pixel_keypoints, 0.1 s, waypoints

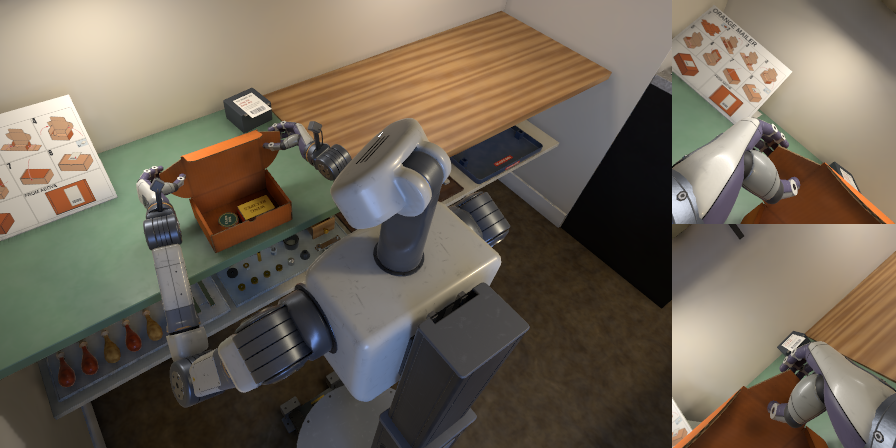R -181 -237 1291, -96 4 27, 15 -76 63, 47, tips 15 16 124, 21 78 125, 4 78 125, -12 79 122, -27 80 109. L -421 -125 1189, 28 -54 79, 95 25 -17, 46, tips 14 -16 124, 21 -77 125, 4 -78 125, -12 -78 122, -27 -80 109. Base. Camera 1873, 3 -64 -77

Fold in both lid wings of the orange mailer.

R470369494425385495433359499t500500500i500500500r500500500l500500500 L314457505353427505327418504t500500500i500500500m500500500r500500500l500500500 B499500500
